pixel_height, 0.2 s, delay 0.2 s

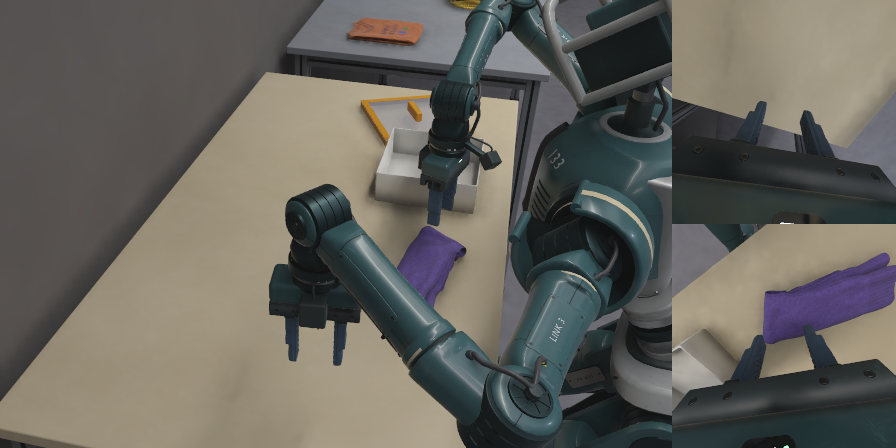R 204 726 1159, 0 100 0, -49 0 -87, 52. L -9 687 747, 0 100 0, 99 0 -11, 46. Base. Camera 818, 1 55 84, 100 -3 0

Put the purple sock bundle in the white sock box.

R436217111500474500504 L315351130 B500500500
